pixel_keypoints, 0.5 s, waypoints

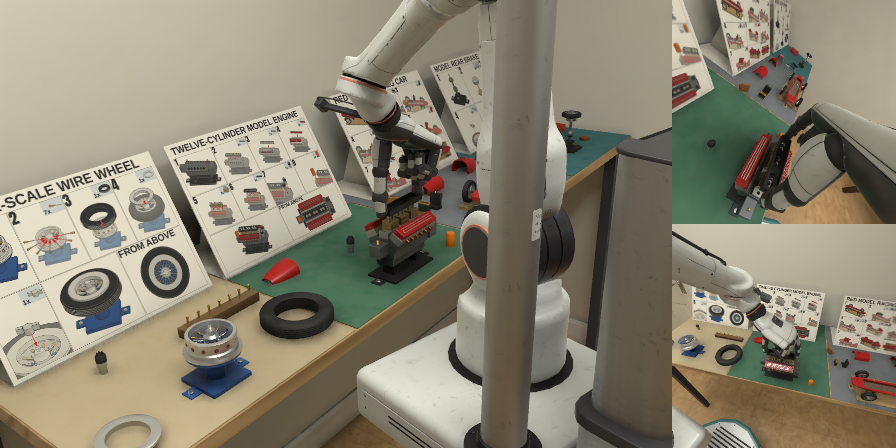R 130 -53 1382, 5 93 37, 63 -32 70, 76, tips 21 1 178, 21 132 179, 9 64 89, -14 60 80, -31 60 72. Base. Camera 641, -5 -92 -38

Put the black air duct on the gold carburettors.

R562375501551471506574453497t501524501i501476501m500500500r499500501l501500500 B500500500
